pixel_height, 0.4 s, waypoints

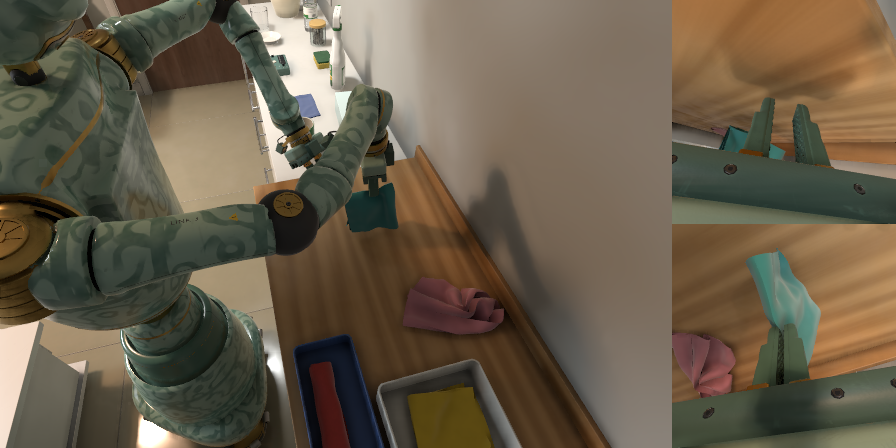R 77 602 607, 11 99 2, -6 -1 100, 3. L -38 723 760, 48 75 -45, 68 1 74, 20. Base. Camera 767, -1 77 64, 100 1 0

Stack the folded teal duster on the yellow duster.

R404216199525542487498 L324181045 B500500500
